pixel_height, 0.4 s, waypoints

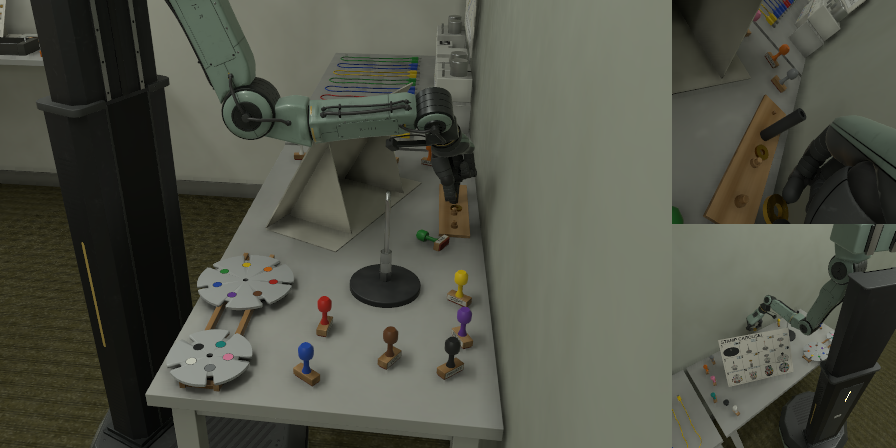R 256 621 1282, 25 97 -7, 30 0 95, 9, tips 22 36 129, 24 74 130, 8 53 81, -13 49 72. Base. Camera 728, 0 47 88, 100 0 0

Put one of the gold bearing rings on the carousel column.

R437190157500534500491t500504499i501495498m500501496r500502496 B500500500
